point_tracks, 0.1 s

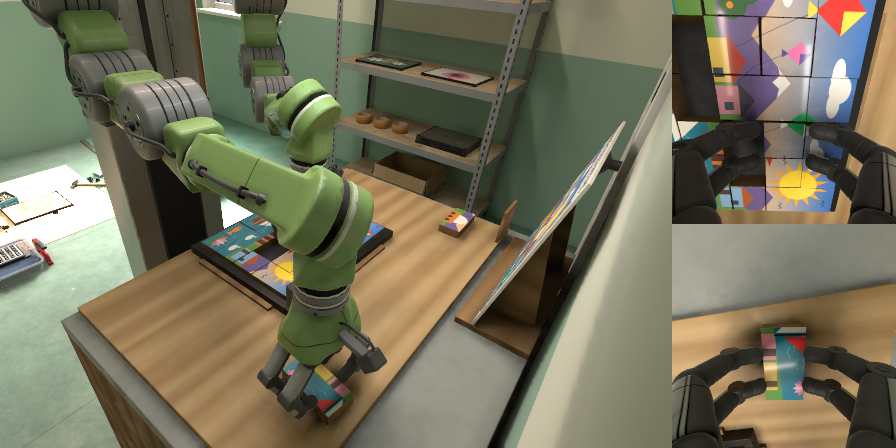R -24 203 504, -5 84 55, -72 35 -60, 38, tips 18 -27 130, 18 27 130, -18 27 130, -18 -27 130. L -53 46 721, -6 83 55, 79 38 -49, 47, tips 18 32 130, 18 -31 130, -18 -31 130, -18 31 130. Base. Camera 1323, 5 -83 -55
0: (319.3, 316.0, 0.438)
1: (332.9, 369.6, 0.521)
2: (298.9, 396.6, 0.486)
3: (0.018, -0.027, 0.130)
4: (0.018, 0.027, 0.130)
5: (-0.018, 0.027, 0.130)
6: (-0.018, -0.027, 0.130)
10: (306.8, 190.4, 0.655)
11: (319.7, 255.9, 0.705)
12: (292.3, 240.9, 0.737)
13: (0.018, 0.032, 0.130)
14: (0.018, -0.031, 0.130)
15: (-0.018, -0.031, 0.130)
16: (-0.018, 0.031, 0.130)
base: (0.000, 0.000, 0.000)

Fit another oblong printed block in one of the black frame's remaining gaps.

0: (319.1, 312.7, 0.435)
1: (328.6, 370.3, 0.514)
2: (303.2, 390.3, 0.488)
3: (0.018, -0.025, 0.129)
4: (0.018, 0.023, 0.129)
5: (-0.018, 0.022, 0.129)
6: (-0.018, -0.023, 0.129)
10: (310.1, 188.7, 0.655)
11: (323.0, 254.5, 0.704)
12: (294.9, 239.3, 0.738)
13: (0.018, 0.031, 0.130)
14: (0.018, -0.032, 0.130)
15: (-0.018, -0.032, 0.130)
16: (-0.018, 0.032, 0.130)
